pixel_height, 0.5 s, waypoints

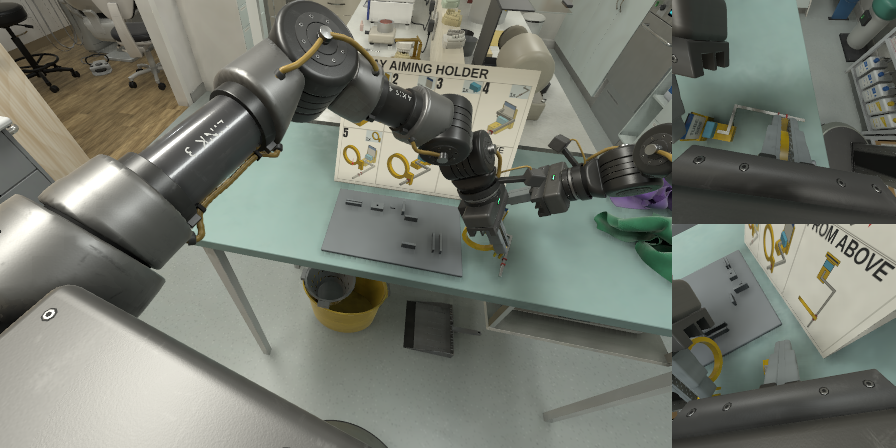R 368 478 474, -61 70 37, 51 0 86, 0. L 328 485 357, 52 80 -30, -51 1 -86, 10. Camera 547, 0 76 65, 100 0 0

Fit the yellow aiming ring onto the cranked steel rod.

R499201062499500499501 L506245062500501501490
